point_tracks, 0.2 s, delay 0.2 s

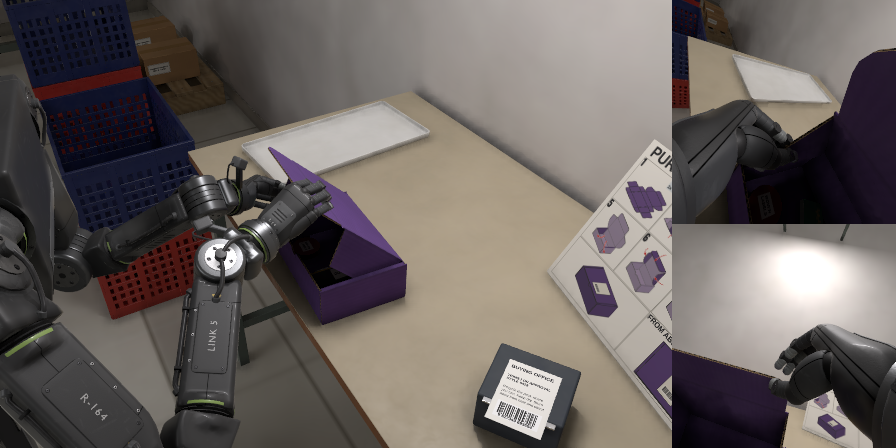R -44 -37 967, 37 -11 92, 58 -75 -32, 13, tips 13 27 103, 18 52 105, 3 54 105, -10 56 102, -23 57 92. L -88 -60 1211, 92 17 35, 26 39 -88, 0, tips 14 -33 105, 19 -44 106, 4 -46 106, -10 -41 102, -23 -39 92. Base. Camera 802, -3 -80 -60
0: (270.8, 205.4, 0.856)
1: (300.7, 207.4, 0.972)
2: (312.8, 191.1, 0.961)
3: (0.013, 0.027, 0.103)
4: (0.018, 0.052, 0.105)
5: (0.003, 0.054, 0.105)
6: (-0.010, 0.056, 0.102)
7: (-0.023, 0.057, 0.092)
10: (229.3, 180.0, 1.169)
11: (290.9, 194.1, 1.202)
12: (288.9, 190.5, 1.220)
13: (0.014, -0.033, 0.105)
14: (0.019, -0.044, 0.106)
15: (0.004, -0.046, 0.106)
16: (-0.010, -0.041, 0.102)
17: (-0.023, -0.039, 0.092)
base: (0.000, 0.000, 0.000)

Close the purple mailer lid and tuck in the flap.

0: (255.6, 181.5, 0.918)
1: (285.2, 188.1, 1.034)
2: (298.1, 170.8, 1.023)
3: (0.012, 0.024, 0.105)
4: (0.018, 0.054, 0.105)
5: (0.003, 0.054, 0.106)
6: (-0.010, 0.055, 0.102)
10: (229.6, 180.1, 1.170)
11: (291.2, 194.4, 1.203)
12: (289.2, 190.7, 1.220)
13: (0.018, -0.046, 0.101)
14: (0.017, -0.035, 0.103)
15: (0.004, -0.040, 0.103)
16: (-0.010, -0.040, 0.102)
